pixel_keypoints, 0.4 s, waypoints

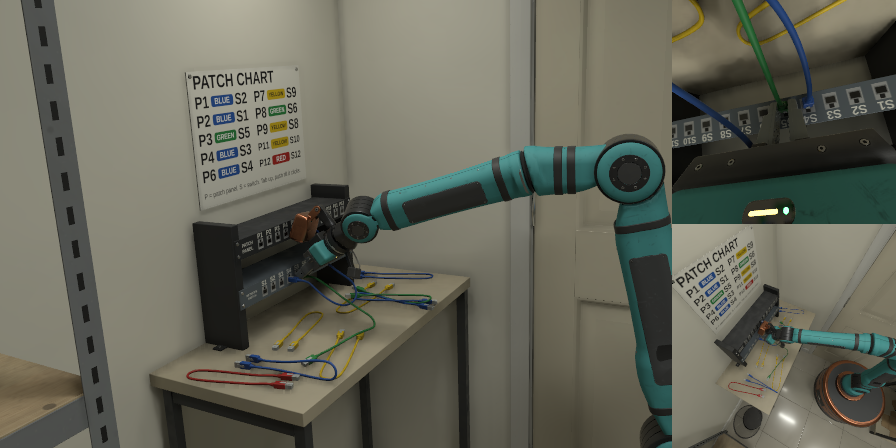R -78 117 1627, -61 57 55, -52 23 -82, 13. Camera 599, -6 -97 -23

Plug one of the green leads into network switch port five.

R498531500469571497465575503
